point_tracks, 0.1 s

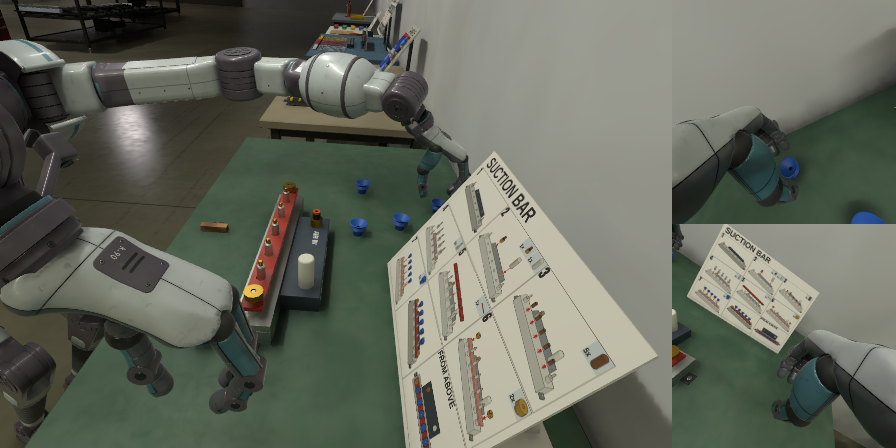R -131 143 344, -5 84 54, 100 7 -2, 38, tips 21 29 153, 34 87 155, 9 87 154. L 257 -83 944, -5 83 55, -99 2 -12, 53, tips 21 -21 153, 34 -95 154, 9 -95 154. Base. Camera 497, 5 -84 -54
0: (166.2, 280.2, 0.279)
1: (160.0, 377.5, 0.345)
2: (222.7, 382.8, 0.344)
3: (0.021, 0.029, 0.153)
4: (0.034, 0.087, 0.155)
5: (0.009, 0.087, 0.154)
10: (448.1, 144.1, 0.878)
11: (423.5, 189.8, 0.939)
12: (451.7, 189.6, 0.948)
13: (0.021, -0.021, 0.153)
14: (0.034, -0.095, 0.154)
15: (0.009, -0.095, 0.154)
base: (0.000, 0.000, 0.000)

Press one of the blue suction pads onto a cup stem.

4: (0.033, 0.087, 0.155)
10: (448.4, 147.8, 0.886)
11: (424.3, 192.9, 0.947)
12: (451.7, 192.6, 0.956)
13: (0.021, -0.023, 0.153)
